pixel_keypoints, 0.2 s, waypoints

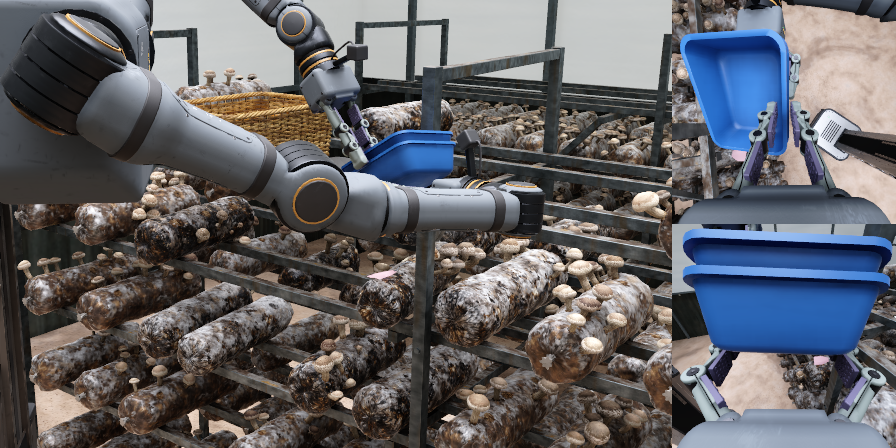R 104 -59 1341, -63 -17 76, 78 -6 63, 103. L 43 -107 1321, 43 88 -19, -72 21 -66, 18. Camera 1539, 1 -96 -26

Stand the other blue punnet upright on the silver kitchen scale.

R622460500537444502592441499 L491291502516393502533387502
